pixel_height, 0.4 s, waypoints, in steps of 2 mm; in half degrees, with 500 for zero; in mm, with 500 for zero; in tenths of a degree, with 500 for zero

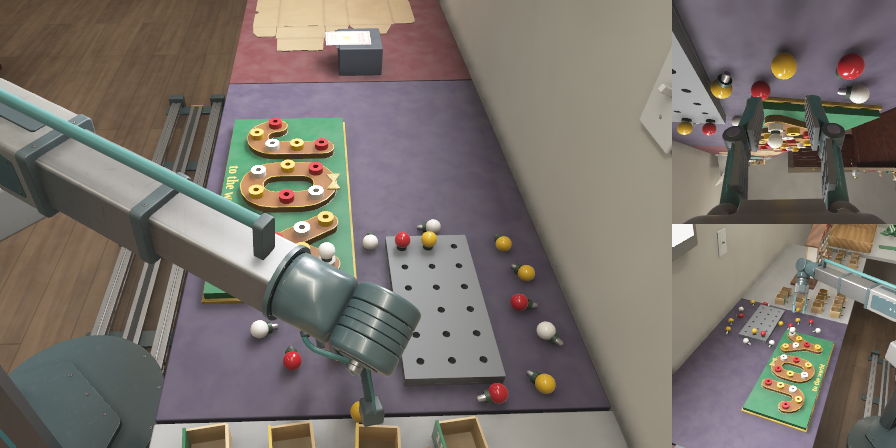R 7 627 448, -14 82 56, -96 2 -26, 39. Base. Camera 1457, 0 69 73, 100 0 0

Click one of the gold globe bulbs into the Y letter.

R341340411503503503500 B500500500
